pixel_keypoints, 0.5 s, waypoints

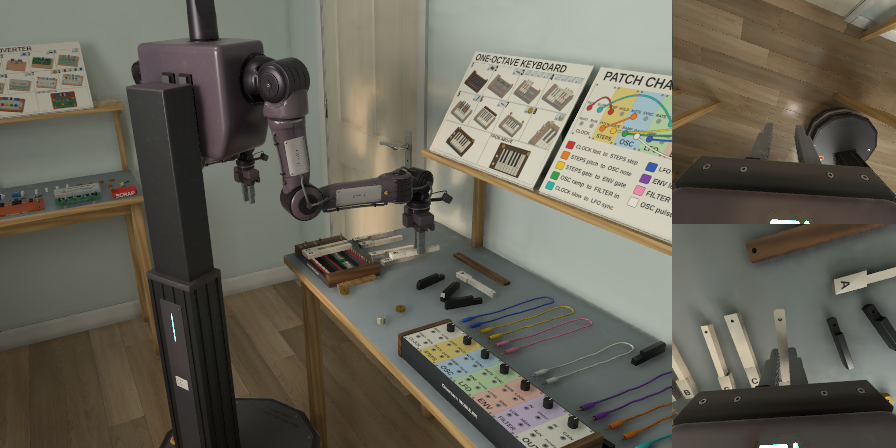R 243 71 1801, 6 92 38, 31 35 -89, 12. L -325 -93 2302, 4 93 37, 62 26 -74, 31. Base. Camera 804, -4 -93 -37

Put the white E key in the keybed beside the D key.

R536464516536518512539523519 L410416500 B500500500
